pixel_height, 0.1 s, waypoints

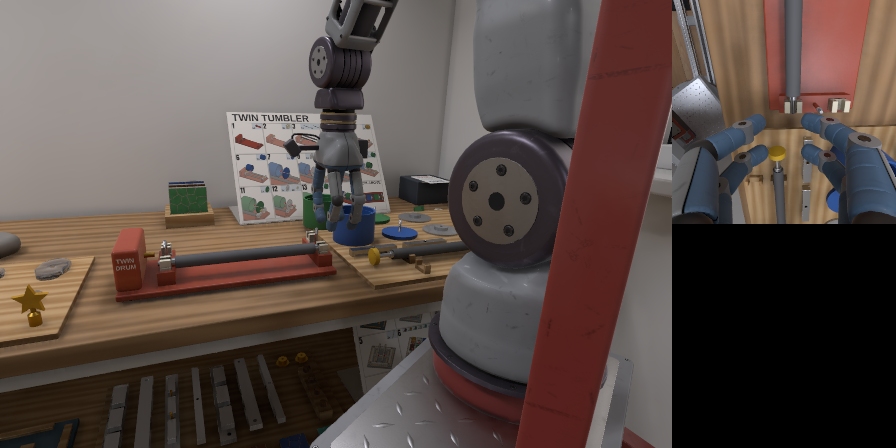R 5 189 676, 0 100 0, -36 0 93, 35, tips 18 -26 147, 18 26 146, -18 26 146, -18 -25 147. Base. Camera 290, 1 28 96, 100 -3 0

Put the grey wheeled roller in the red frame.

R385217095500500498501t500500500i500501500m500500500r500499500 B500500500
